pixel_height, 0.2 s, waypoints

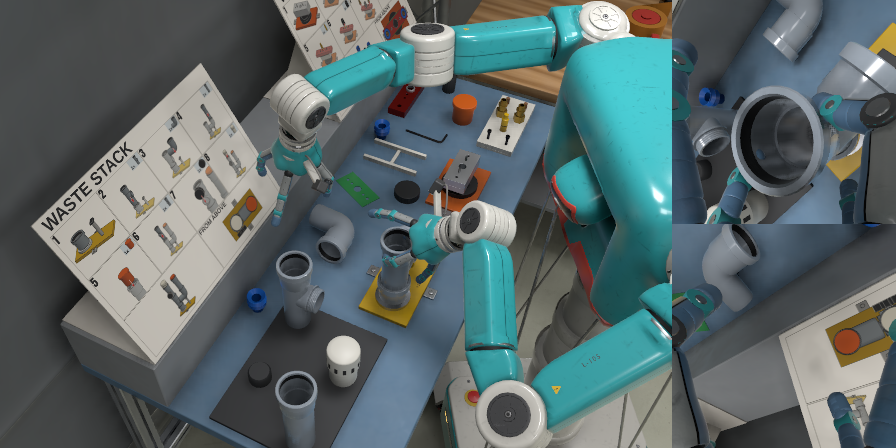R -74 906 892, -9 98 19, -95 -14 29, 105, tips 0 -59 123, 96 0 109, 0 59 123, -96 0 109. L 108 985 807, -57 72 40, 59 1 81, 47, tips 0 32 122, 75 0 122, 0 -29 123, -75 0 122. Base. Camera 1149, 0 75 66, 100 0 0

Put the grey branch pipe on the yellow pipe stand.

R294180244500500500501t500500500i501500499m500501500r499500499 L397245167500500500486t500492498i500500500m500513496r499500499 B499500499
